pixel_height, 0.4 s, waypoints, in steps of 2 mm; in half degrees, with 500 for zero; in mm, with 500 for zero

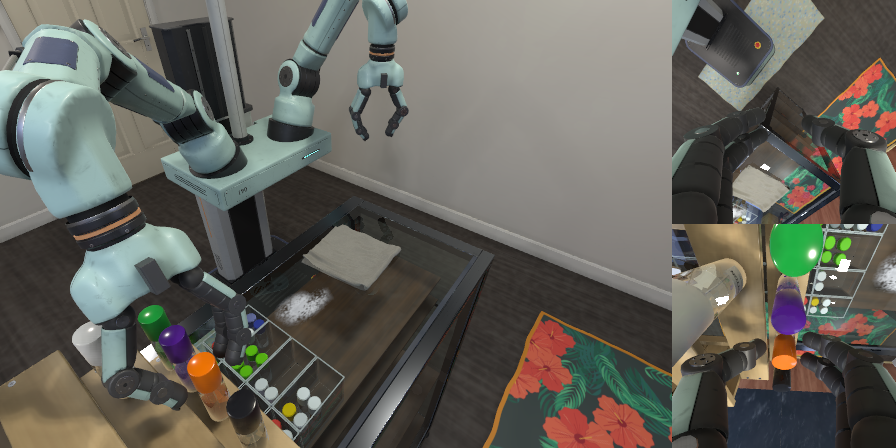R -160 376 215, 29 93 -23, 62 0 78, 46, tips 0 -35 177, 15 33 178, -15 34 178. L 107 376 894, 0 100 0, 99 0 11, 46, tips 0 35 177, 15 -34 178, -15 -33 178. Camera 1487, -1 61 79, 100 1 0

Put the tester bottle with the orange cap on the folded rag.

R199366555501501500485t500509500i500492500m500493500 L376129555500500500501t500500500i500500500m500500500
